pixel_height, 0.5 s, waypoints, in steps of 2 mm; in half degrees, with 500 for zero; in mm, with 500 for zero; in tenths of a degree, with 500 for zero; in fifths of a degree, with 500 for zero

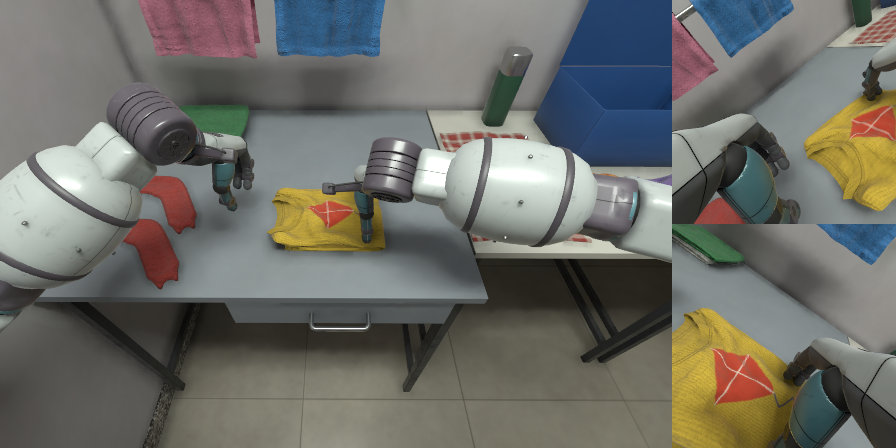R 66 545 507, 0 100 0, 0 0 100, 103, tips 21 -3 154, 29 120 155, 6 121 155. L -205 467 497, 0 100 -1, -18 -1 -98, 45, tips 21 -25 153, 30 -91 154, 6 -90 155. Base. Head 0 49. Camera 1353, 0 75 66, 100 0 0

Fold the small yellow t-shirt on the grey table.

R364214403500500500499t500499499i500499500m500498500 L236191444501501500499t500501500i500500500m500500500 B375499500 E500500
